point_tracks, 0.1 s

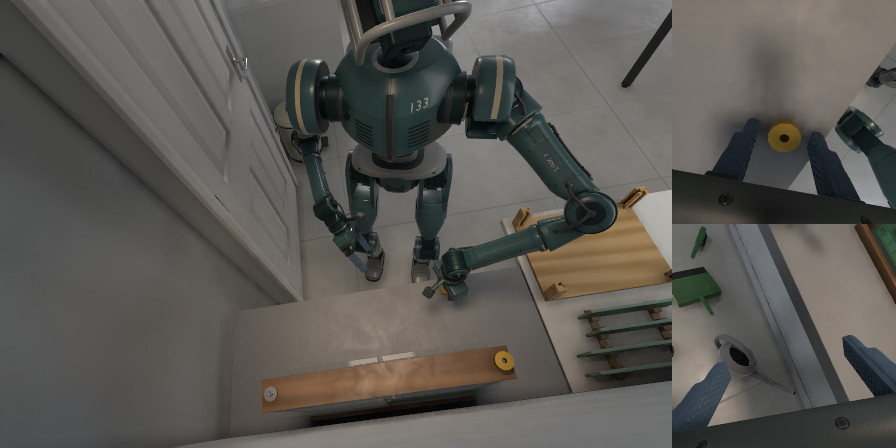R 94 108 1112, 61 75 27, -19 47 -86, 110. L 338 199 1050, 16 47 87, -37 -79 49, 49. Base. Camera 1076, -16 -47 -87
0: (341.7, 228.9, 1.080)
1: (366.3, 245.8, 1.168)
2: (361.6, 267.8, 1.056)
10: (450.2, 274.8, 0.946)
11: (439.3, 278.2, 1.067)
12: (451.1, 298.0, 1.033)
base: (0.000, 0.000, 0.000)

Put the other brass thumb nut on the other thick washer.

0: (341.7, 229.0, 1.080)
1: (366.3, 245.8, 1.168)
2: (361.6, 267.9, 1.056)
10: (450.1, 275.2, 0.950)
11: (439.1, 278.7, 1.071)
12: (451.0, 298.3, 1.037)
